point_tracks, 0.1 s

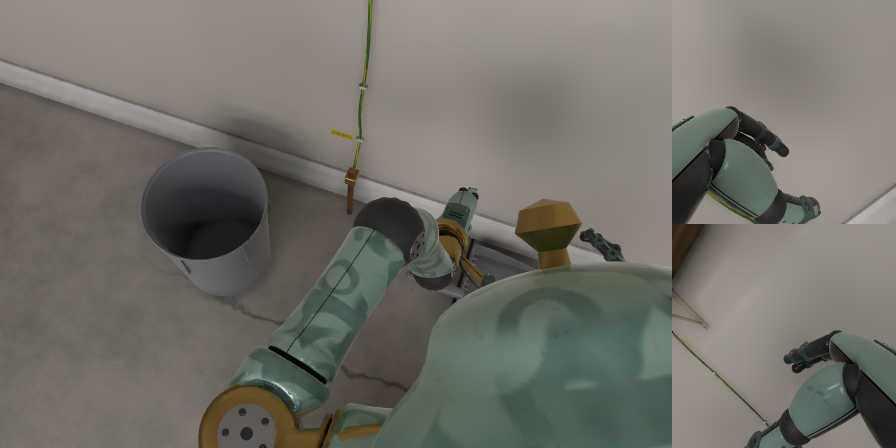R 289 55 748, -84 -51 19, 55 -78 31, 81, tips 13 -10 103, 18 89 104, 3 90 105. L 202 -14 981, 19 9 98, -29 96 -3, 30, tips 13 -10 104, 13 -69 105, 5 -37 62. Camera 1306, 0 -42 -91
0: (665.8, 321.8, 0.725)
1: (555.0, 301.8, 0.732)
2: (590.6, 235.4, 0.763)
3: (0.013, -0.010, 0.103)
4: (0.018, 0.089, 0.104)
5: (0.003, 0.090, 0.105)
10: (463.0, 205.8, 0.864)
11: (457.4, 229.5, 0.981)
12: (466.5, 199.5, 0.982)
13: (0.013, -0.010, 0.104)
14: (0.013, -0.069, 0.105)
15: (0.005, -0.037, 0.062)

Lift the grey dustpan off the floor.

0: (659.0, 325.6, 0.741)
1: (550.5, 306.0, 0.749)
2: (585.6, 240.8, 0.779)
10: (460.7, 210.8, 0.880)
11: (455.5, 233.6, 0.997)
12: (464.4, 204.1, 0.999)
